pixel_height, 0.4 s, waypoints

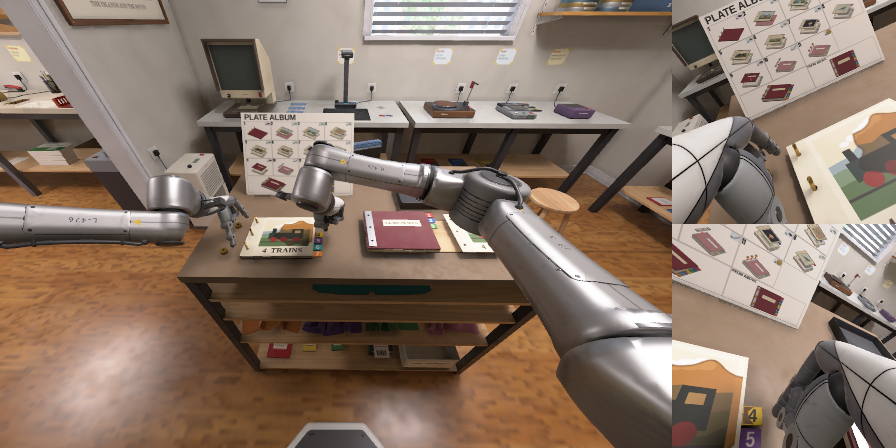R -28 470 500, -5 100 0, 43 2 90, 0, tips 22 48 87, 19 50 134, 7 47 80, -11 44 72. L -291 470 501, 22 97 1, 4 0 -100, 74, tips 9 11 133, 16 -112 134, 6 -47 80, -11 -43 71. Base. Head 0 42. Camera 516, 0 67 74, 100 0 0

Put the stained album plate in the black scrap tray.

R326233020500499501500t500500501i500500501m499500499r500500500 L242233020500499500499t500498501i500503501m500500499r500500499 B500500500 E501500
